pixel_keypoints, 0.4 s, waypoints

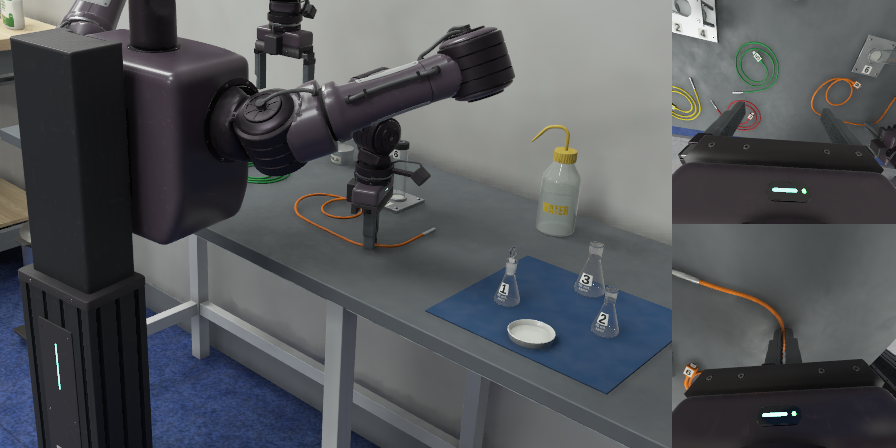R 62 32 1661, -4 91 41, -32 37 -87, 4. L -106 -275 1850, -4 91 40, 80 27 -53, 110. Camera 709, 4 -91 -40

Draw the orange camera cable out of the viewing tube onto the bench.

R538427498538509508528529487 L448209500472306500423288500
